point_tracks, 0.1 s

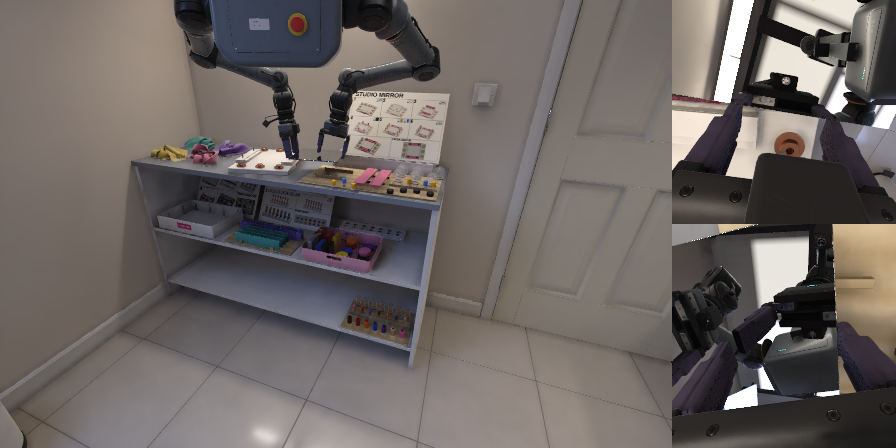R -19 -297 1337, -20 86 46, 96 27 -10, 94. L -185 -304 1374, 13 91 40, -22 42 -88, 76. Base. Camera 1239, 1 -90 -44
0: (336.2, 122.3, 1.282)
1: (317.3, 148.0, 1.343)
2: (343.6, 154.9, 1.332)
10: (286.1, 122.6, 1.326)
11: (287.7, 154.2, 1.332)
12: (295.2, 149.1, 1.417)
base: (0.000, 0.000, 0.000)

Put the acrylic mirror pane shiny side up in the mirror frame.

0: (335.6, 122.0, 1.282)
1: (316.5, 147.5, 1.343)
2: (342.7, 154.7, 1.332)
10: (286.5, 122.3, 1.326)
11: (288.3, 154.0, 1.331)
12: (295.9, 148.9, 1.416)
base: (0.000, 0.001, 0.005)
